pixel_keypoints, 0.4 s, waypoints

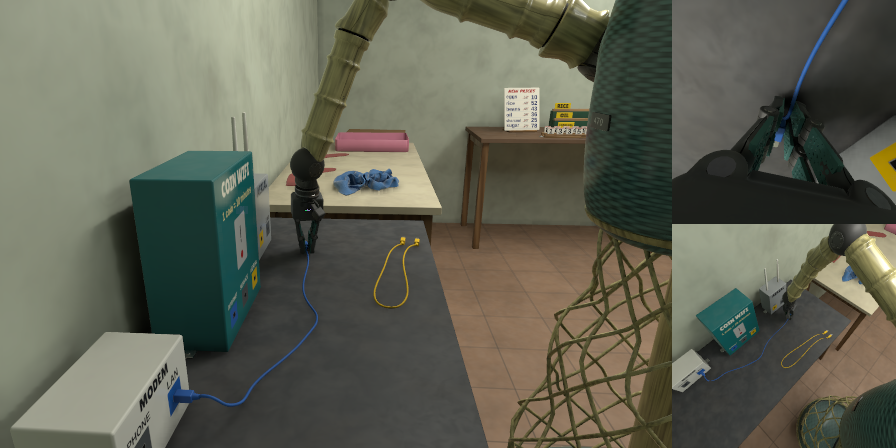R -81 54 1314, -4 88 47, -98 6 -18, 12. Base. Camera 502, 0 -95 -33

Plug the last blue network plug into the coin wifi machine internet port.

R470464495474522495466524496 B500500500
